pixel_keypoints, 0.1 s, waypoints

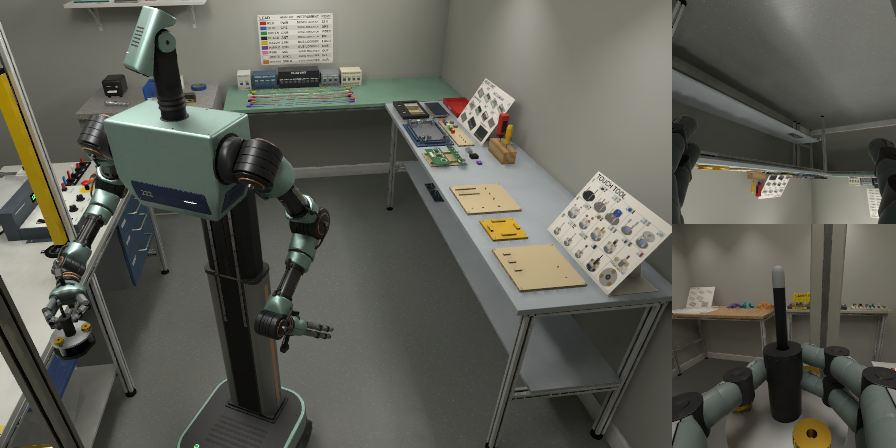R -709 253 1266, 40 50 -77, -92 21 -34, 21, tips 0 -20 145, 12 19 146, -12 18 146. L -88 316 1517, 38 18 91, -87 -26 42, 126, tips 0 75 145, 12 -74 147, -12 -74 147. Base. Camera 1964, -1 -84 -54

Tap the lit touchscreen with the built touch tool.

R233600500237639497225644501t500532484i500473488m500474488 L454648499452636499491660499 B502499496
